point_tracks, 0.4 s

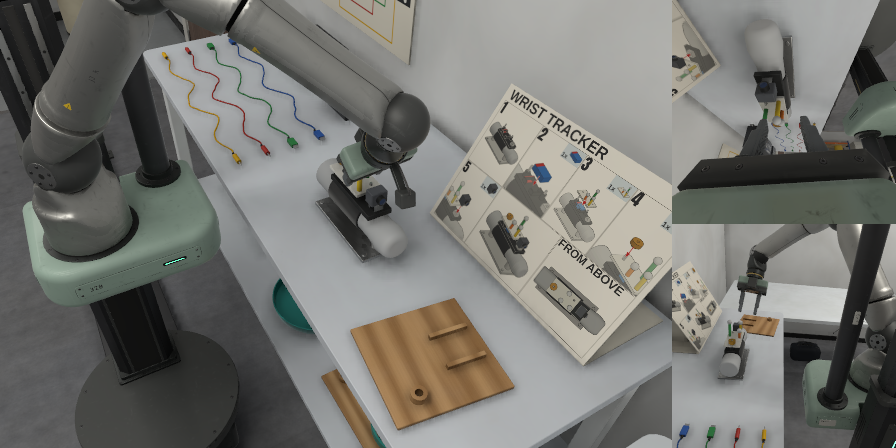R 46 -87 952, -18 21 96, -90 37 -25, 46. Base. Camera 776, 0 -74 -68
0: (380.0, 148.3, 0.836)
1: (379.0, 165.4, 0.960)
2: (344.8, 178.9, 0.943)
base: (0.000, 0.000, 0.000)

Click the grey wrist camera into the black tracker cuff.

0: (337.3, 118.6, 0.821)
1: (354.7, 151.1, 0.938)
2: (319.9, 167.4, 0.926)
